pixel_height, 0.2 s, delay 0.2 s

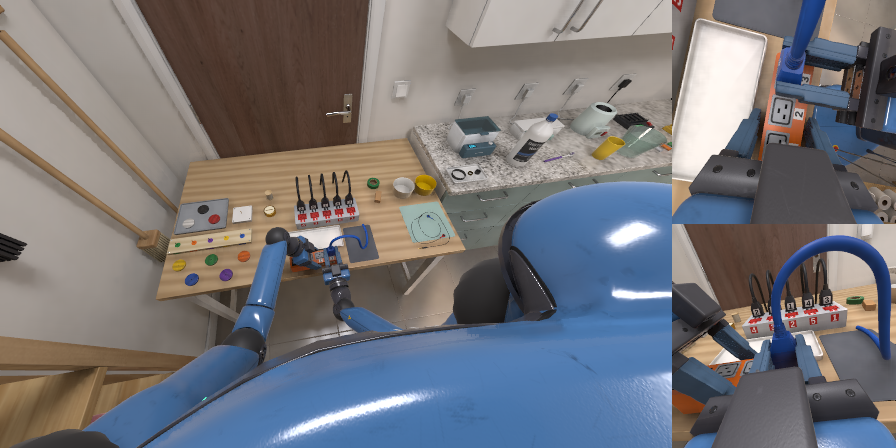R -20 806 394, -21 0 98, 98 -1 21, 33. L -81 832 374, 46 88 10, 21 0 -98, 64. Camera 870, 0 84 54, 100 0 0

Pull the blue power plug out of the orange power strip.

R330250064500500500467 L314257039500500500476
